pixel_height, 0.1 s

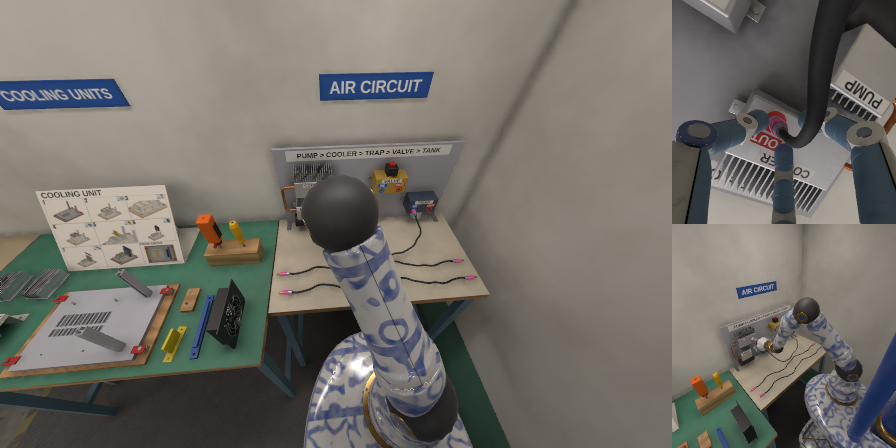R -44 529 634, -13 28 95, -99 2 -14, 30, tips 0 -23 147, 20 11 147, -20 11 147. Base. Camera 735, 0 72 69, 100 0 0

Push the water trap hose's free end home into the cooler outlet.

R324199205500500501491t500505500i497498500m505497500 B500500500
